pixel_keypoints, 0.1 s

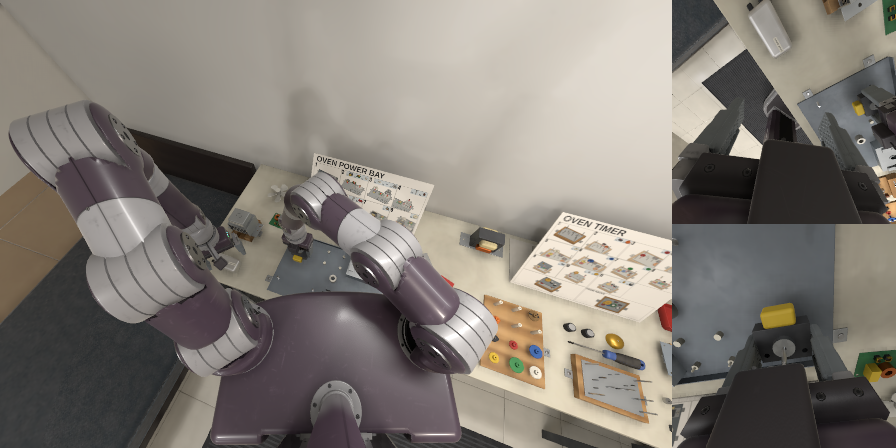R -129 98 928, 0 48 88, -94 -29 16, 60. L -332 100 746, 0 48 87, 88 -41 23, 94. Base. Camera 908, 0 -48 -87

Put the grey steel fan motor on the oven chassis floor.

R460516501473540501457533500 L371522500 B500500500
